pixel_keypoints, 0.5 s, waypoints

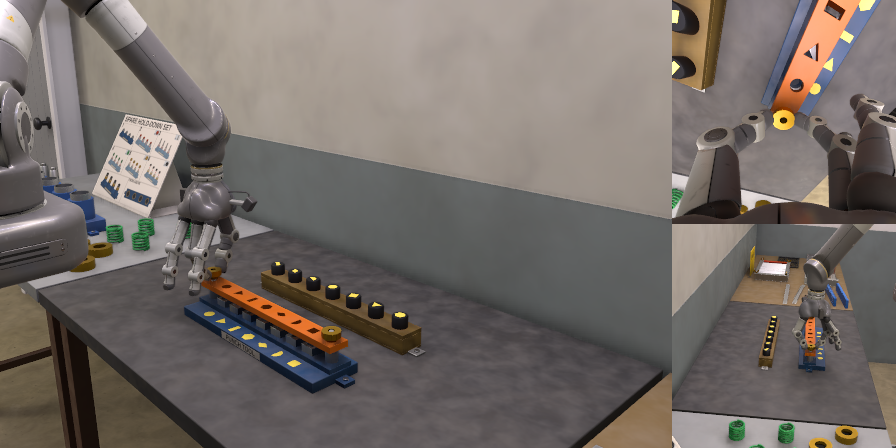R -242 84 1256, 0 96 29, -45 26 -86, 24, tips 0 -25 175, 30 95 176, 0 22 177, -30 94 176. Camera 1382, 0 -96 -29

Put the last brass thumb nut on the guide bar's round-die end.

R373475501385562488369563514t500501499i500500500m500499500r500500500
